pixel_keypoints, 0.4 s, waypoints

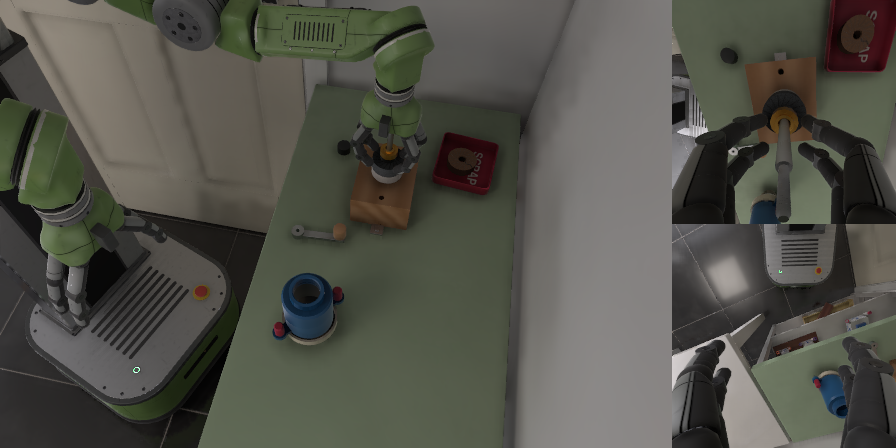R -299 61 772, 1 54 84, 53 -71 45, 126, tips 18 -74 147, 18 74 147, -18 74 147, -18 -74 147. L 87 -117 996, 0 53 85, 94 28 -18, 36, tips 19 26 147, 18 -26 147, -18 -25 146, -18 25 147. Base. Camera 918, 0 -54 -84

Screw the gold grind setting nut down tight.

R243493500 L565323502570387514546405489t500500500i500500500m500500500r500500500 B500500500
